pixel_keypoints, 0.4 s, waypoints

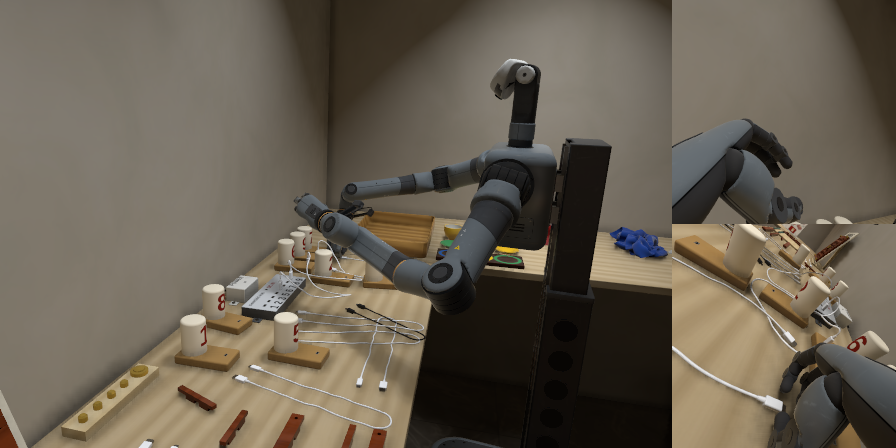R 16 117 1854, -3 96 27, -44 23 -87, 12, tips 17 27 108, 26 66 109, 6 44 75, -13 40 67. L -65 -42 1484, -1 11 99, 78 62 -6, 34, tips 17 -22 123, 26 -72 124, 6 -72 125, -13 -40 67. Base. Camera 607, 3 -96 -26

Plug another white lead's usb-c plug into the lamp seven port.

R504504502505549502501553502t500500500i500500500m500499500r500500500 L476468500483485500471470500t500500500i500500500m500500500r500500499 B500500500
